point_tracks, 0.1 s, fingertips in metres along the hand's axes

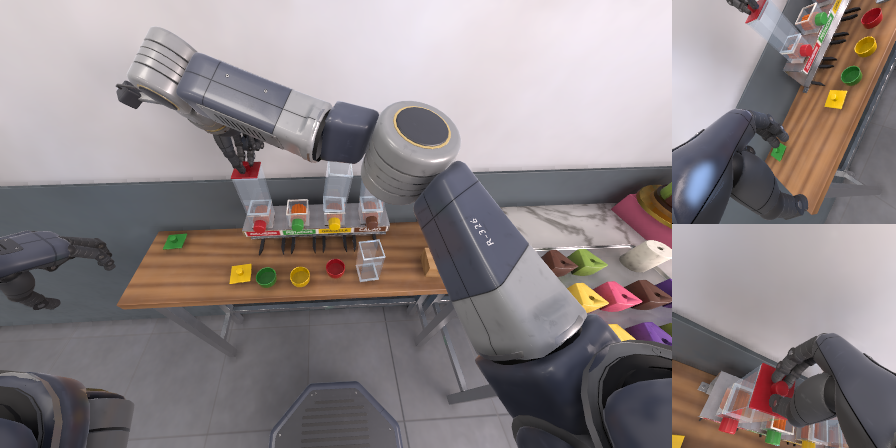R -204 -133 513, 0 66 75, 11 -75 66, 12, tips 15 34 124, 24 60 125, 7 61 125, -10 43 56, -22 42 51. L -441 99 398, -15 58 80, -46 67 -58, 68, tips 15 -5 124, 23 -88 125, 6 -88 125, -10 -40 66, -21 -39 60. Base. Camera 1419, 0 -65 -76
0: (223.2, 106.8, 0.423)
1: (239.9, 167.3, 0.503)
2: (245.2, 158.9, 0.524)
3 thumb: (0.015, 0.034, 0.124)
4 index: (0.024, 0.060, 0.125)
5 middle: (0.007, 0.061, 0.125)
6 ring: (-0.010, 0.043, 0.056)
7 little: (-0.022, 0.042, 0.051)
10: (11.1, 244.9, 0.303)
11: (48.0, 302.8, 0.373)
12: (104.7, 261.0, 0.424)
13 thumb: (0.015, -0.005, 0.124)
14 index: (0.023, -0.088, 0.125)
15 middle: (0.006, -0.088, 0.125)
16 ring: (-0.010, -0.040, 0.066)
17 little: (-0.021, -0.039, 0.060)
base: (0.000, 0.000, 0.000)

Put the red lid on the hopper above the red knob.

0: (223.6, 107.5, 0.424)
1: (239.9, 168.1, 0.503)
2: (245.7, 159.0, 0.526)
3 thumb: (0.015, 0.032, 0.124)
4 index: (0.024, 0.062, 0.125)
5 middle: (0.007, 0.063, 0.125)
7 little: (-0.021, 0.041, 0.052)
10: (11.0, 244.9, 0.303)
11: (48.0, 302.9, 0.373)
12: (104.7, 260.9, 0.424)
13 thumb: (0.015, -0.006, 0.124)
